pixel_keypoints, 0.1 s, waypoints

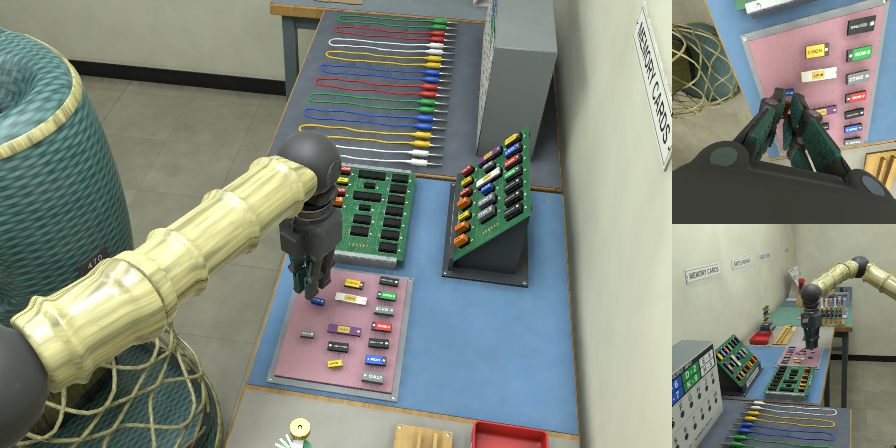R -37 86 1113, 0 72 69, 77 44 -46, 9. Camera 911, 0 -72 -69

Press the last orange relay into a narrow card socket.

R482444554476527543489525558
